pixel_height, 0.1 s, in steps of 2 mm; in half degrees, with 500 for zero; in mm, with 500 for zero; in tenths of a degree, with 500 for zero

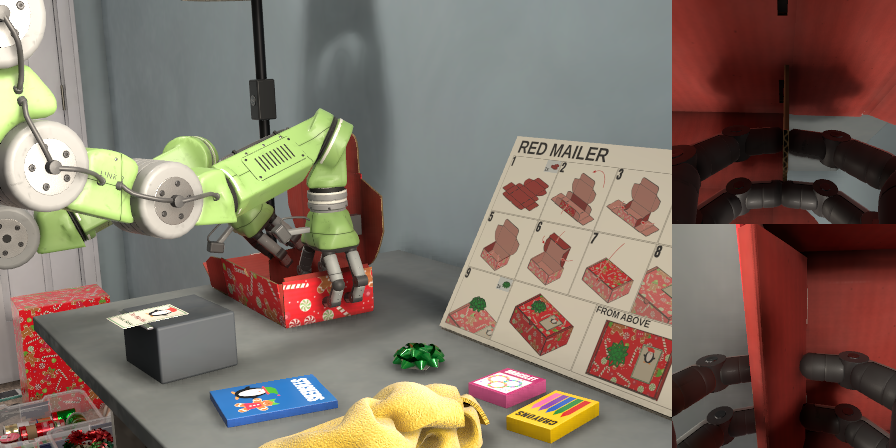R -23 388 1360, 0 100 1, -47 -1 88, 19, tips 18 -18 128, 18 17 129, -18 17 129, -18 -18 128. L -94 356 1568, 60 73 32, -47 0 88, 0, tips 18 7 130, 18 -6 132, -18 -6 129, -18 4 128. Base. Camera 1169, -1 19 98, 100 5 0

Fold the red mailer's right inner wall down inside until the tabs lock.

R332304390500500500485t500507497i500488494m500488493r500513494 L291260401500500502500t500480482i499530470m500529476r500472477 B500500500
